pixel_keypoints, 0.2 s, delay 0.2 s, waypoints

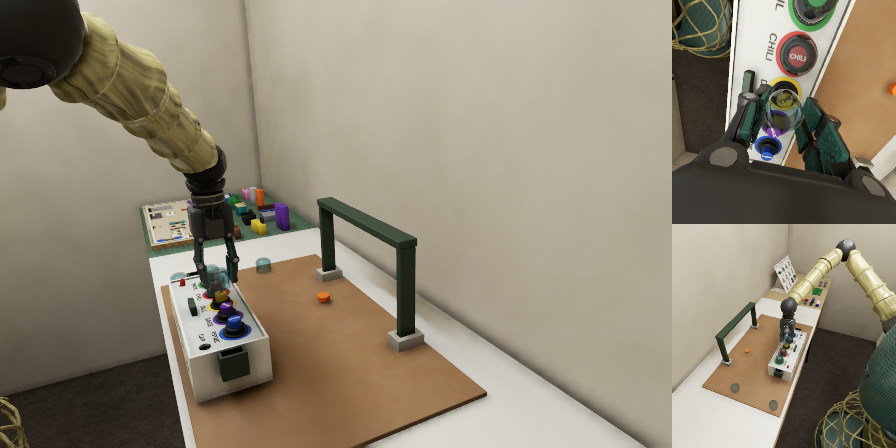R -244 103 931, 4 95 29, 91 -16 39, 43. Base. Camera 538, -5 -95 -30

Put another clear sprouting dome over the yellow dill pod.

R376508511370593512397584509 B500500500
